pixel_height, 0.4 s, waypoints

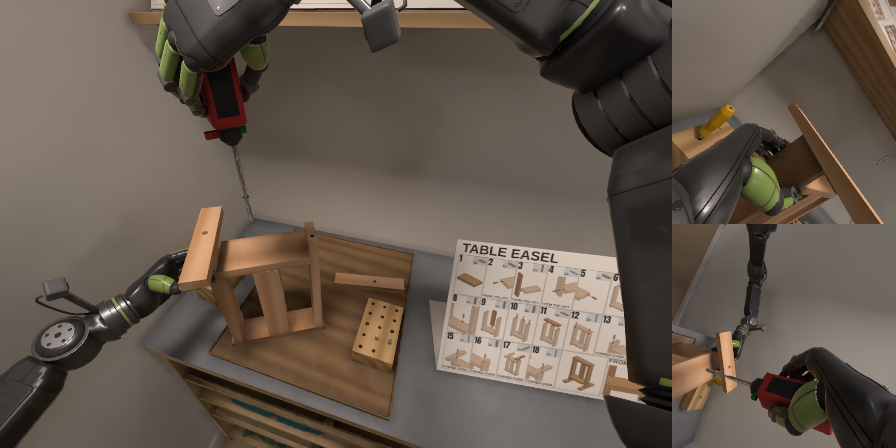R -135 79 347, -36 72 59, -80 9 -60, 36, tips 16 21 124, 21 73 126, 3 71 125, -13 69 121, -27 68 109. L -243 387 363, 97 0 22, 22 1 -97, 53, tips 15 -14 124, 21 -82 125, 4 -82 125, -13 -82 122, -27 -77 109. Base. Head -13 38. Camera 639, 0 61 79, 100 0 0

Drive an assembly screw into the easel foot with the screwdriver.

R163098552501512500485t502541483i500478494m501489497r501494498l500499500 L208266252500500500485t505448479i499530493m501518496r500508499l500500500 B500500500
